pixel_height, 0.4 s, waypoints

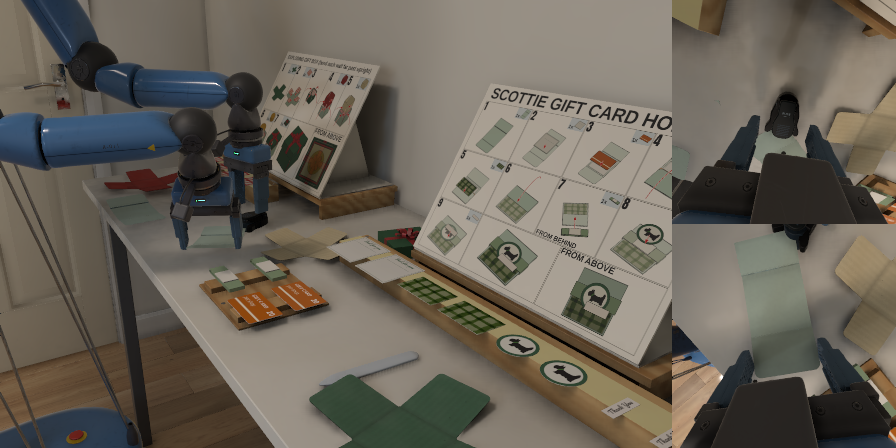R -226 411 1029, 0 94 33, 100 0 2, 85. L -179 400 1204, 0 100 0, 73 0 -69, 62. Base. Camera 452, 0 35 94, 100 1 0

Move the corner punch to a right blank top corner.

R210239041500500500497 L252218015499503500500 B500500500
